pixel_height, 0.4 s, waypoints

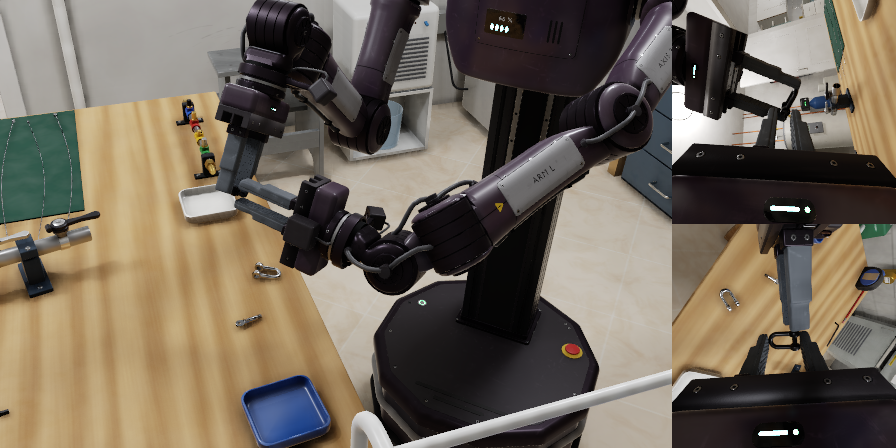R -126 507 801, -28 84 -48, -31 -55 -78, 39. L -105 507 773, -88 -14 45, -26 94 -21, 16. Camera 665, 1 58 82, 100 -1 0

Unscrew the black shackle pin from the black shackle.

R233183159500500500490 L247195157456493523500
